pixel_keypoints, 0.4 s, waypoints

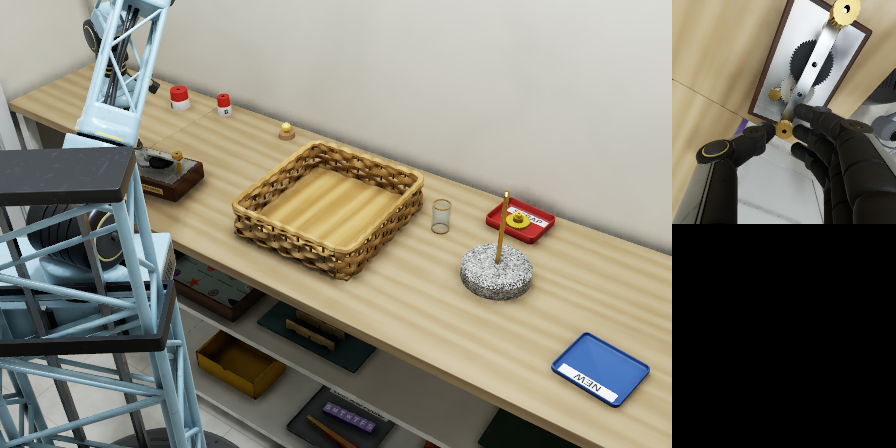R -528 -223 1922, 2 80 60, -9 60 -80, 22, tips 0 -24 176, 30 21 178, 0 22 178, -30 22 178. Base. Camera 1887, -2 -80 -60

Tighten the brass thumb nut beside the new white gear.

R284305500295365497292373503t500505498i500497499m500497499r500497499 B500500500
